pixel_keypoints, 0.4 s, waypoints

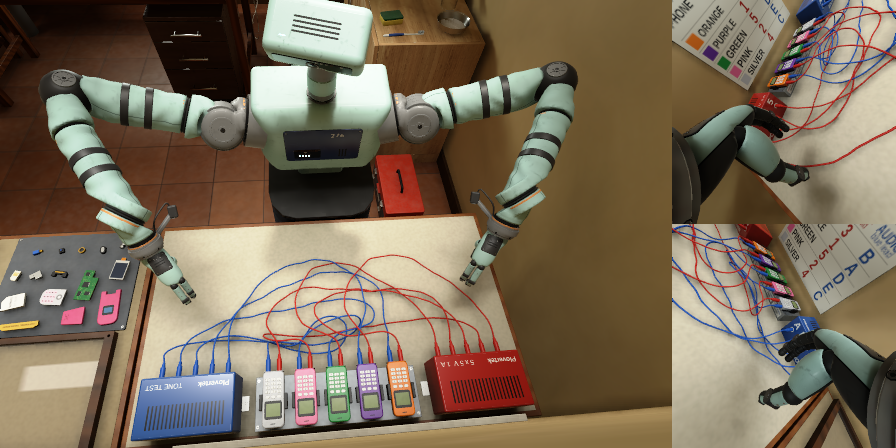R -340 135 799, -4 51 86, 59 71 -39, 55, tips 13 6 105, 20 72 105, 6 73 105. L 316 102 847, -4 51 86, 45 -76 47, 55, tips 12 -5 104, 20 -73 106, 6 -73 105. Base. Camera 892, 4 -51 -86

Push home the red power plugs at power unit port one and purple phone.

done
